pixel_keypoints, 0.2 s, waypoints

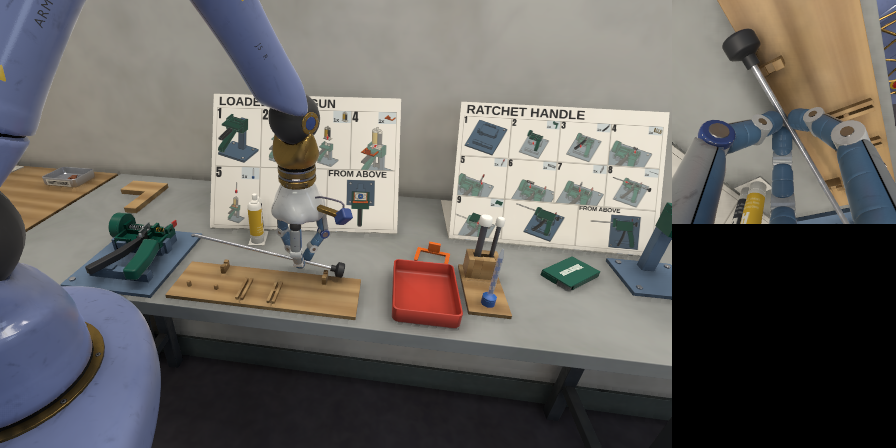R -63 58 693, -1 84 54, -90 23 -37, 5, tips 0 -10 146, 11 6 148, -8 3 146. Base. Camera 443, 2 -86 -50

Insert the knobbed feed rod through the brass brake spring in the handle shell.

R425447507438522525428527530t500502499i493497497m504500499 B500500500
